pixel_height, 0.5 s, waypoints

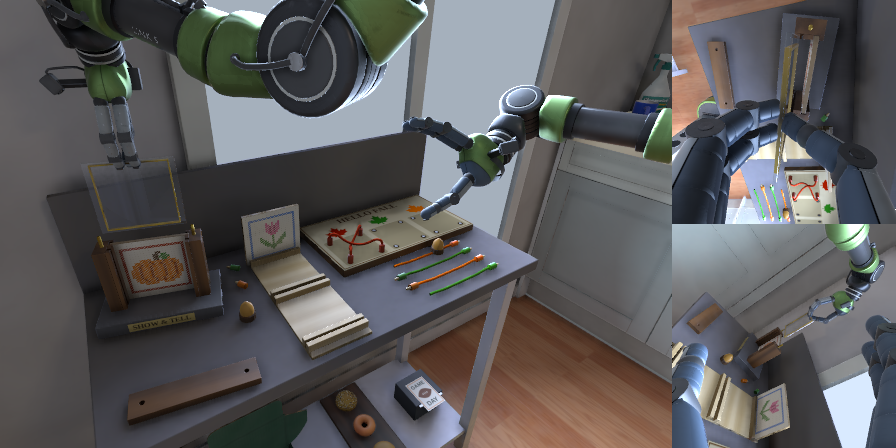R 143 221 595, -93 1 -36, -18 -88 44, 126, tips 0 -75 146, 12 74 147, -12 74 147. L -330 205 586, 3 99 -12, -30 13 95, 0, tips 0 5 144, 12 -9 146, -12 -9 146. Base. Camera 518, 0 48 88, 100 -1 0

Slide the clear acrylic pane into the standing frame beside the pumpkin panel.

R421168297i500500500m500500500 L134181271500501502500t500471481i500525486m500527485 B500500500
